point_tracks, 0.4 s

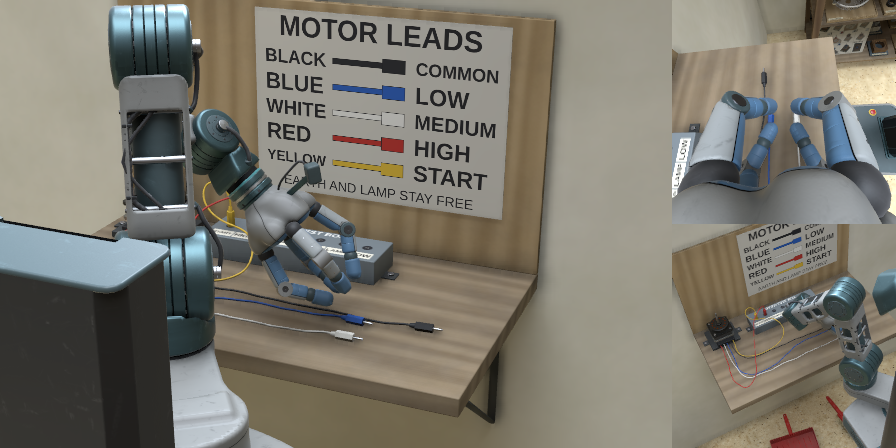R 1 80 1541, 68 73 7, -72 68 -15, 32, tips 0 -25 157, 25 0 157, 0 25 157, -26 0 158. Camera 719, 0 -93 -37
0: (276.4, 217.1, 1.532)
1: (349.3, 268.1, 1.545)
2: (322.2, 294.0, 1.537)
3: (0.000, -0.025, 0.157)
4: (0.025, 0.000, 0.157)
5: (0.000, 0.025, 0.157)
6: (-0.026, 0.000, 0.158)

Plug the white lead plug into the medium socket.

0: (280.5, 244.2, 1.539)
1: (355.8, 292.3, 1.539)
2: (329.9, 318.9, 1.526)
3: (0.000, -0.026, 0.157)
4: (0.026, 0.000, 0.158)
6: (-0.026, 0.000, 0.157)
